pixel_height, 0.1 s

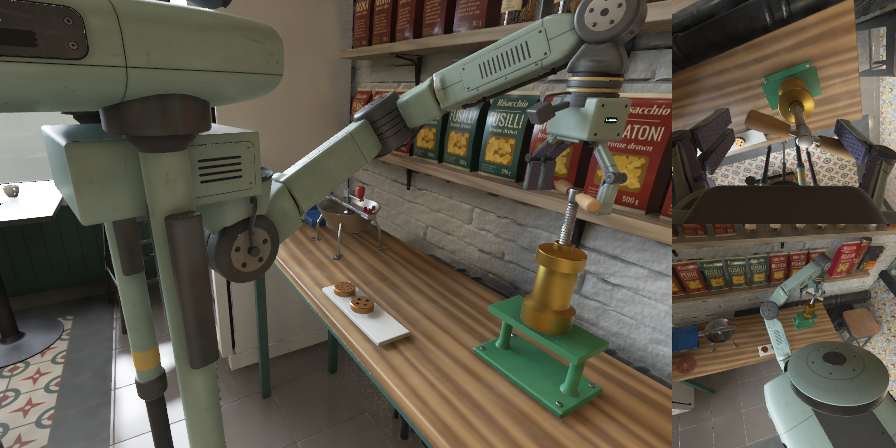R 348 151 543, -1 100 1, 15 1 -99, 119. Base. Camera 451, 1 34 94, 100 -2 0

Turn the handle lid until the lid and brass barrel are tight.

R544199300499500500501 B500500500
